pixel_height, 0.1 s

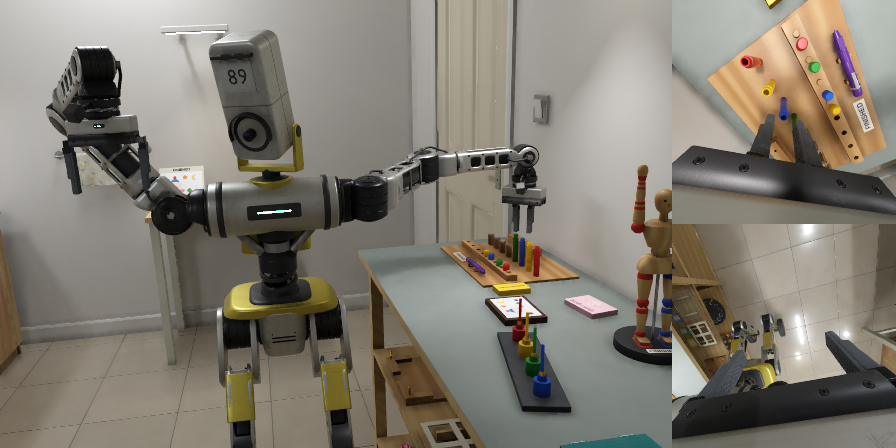R -414 162 1009, 0 100 0, -99 0 -13, 110. L 516 437 1576, 0 100 0, -79 0 61, 26. Base. Camera 559, -1 24 97, 100 5 0

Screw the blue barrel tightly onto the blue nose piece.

L522233105 B500500500
